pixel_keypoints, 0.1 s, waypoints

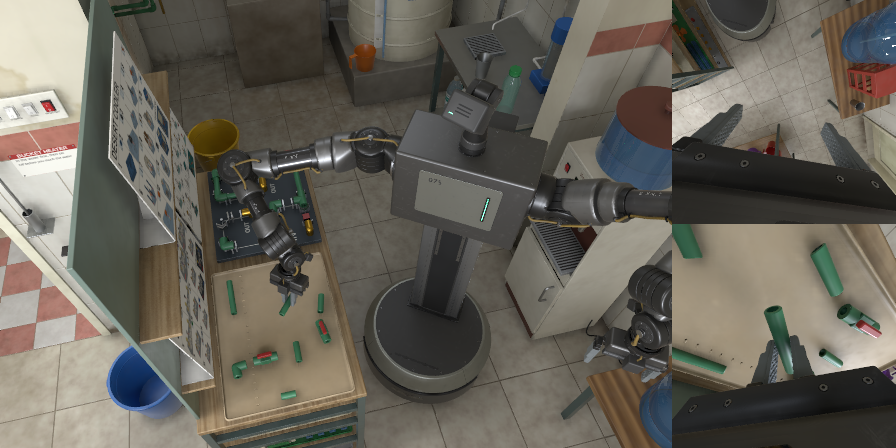R -146 238 1651, -6 73 68, 90 34 -28, 19. L 622 315 1168, 3 59 81, 92 29 -25, 110. Camera 1549, -3 -59 -81

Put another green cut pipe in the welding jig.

R445536504439570505447577506 L801678500
